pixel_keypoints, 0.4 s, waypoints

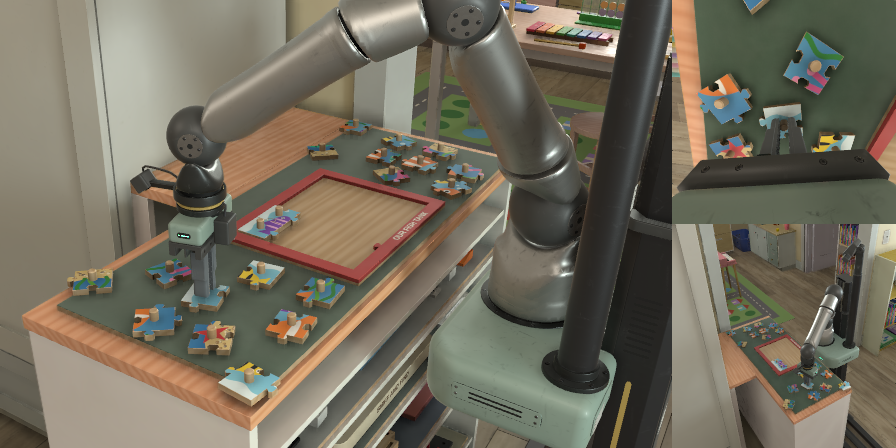R -185 85 1139, -3 88 47, 26 -44 86, 11. Base. Camera 643, 3 -89 -46

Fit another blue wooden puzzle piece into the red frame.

R370436497370556502376546493 B500500500
